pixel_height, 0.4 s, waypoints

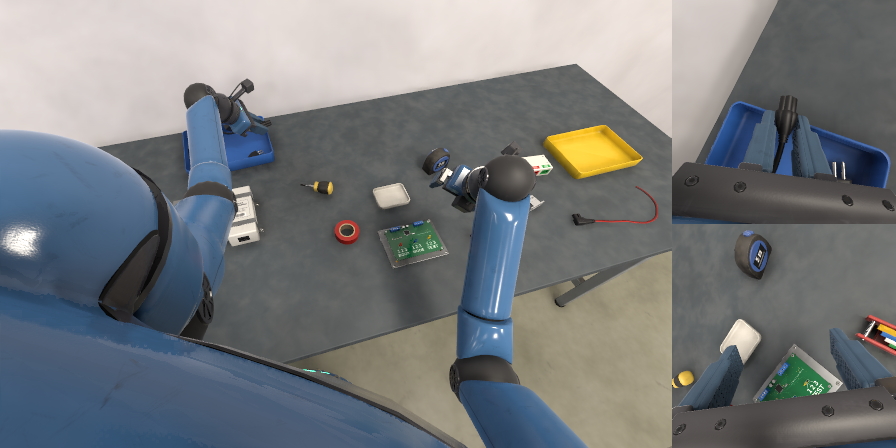R 268 550 447, 3 83 55, 86 26 -44, 94. L -230 632 774, 42 76 50, 49 27 -83, 22. Base. Camera 690, 0 83 55, 100 0 0

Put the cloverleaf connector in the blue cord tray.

R454192139499500500500 L259126058498499504479 B500499500
